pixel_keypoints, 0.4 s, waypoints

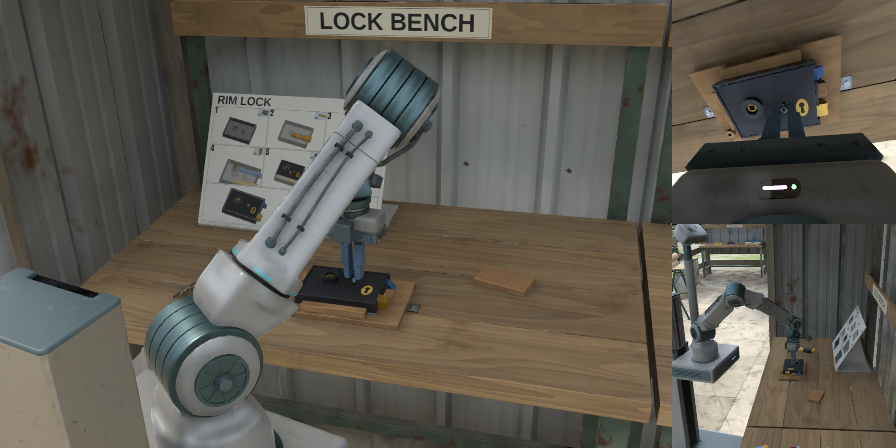R 32 85 1386, 4 90 44, 91 15 -40, 10. Base. Camera 754, -5 -90 -44

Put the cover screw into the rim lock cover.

R515482501512569500522572503 B500500500
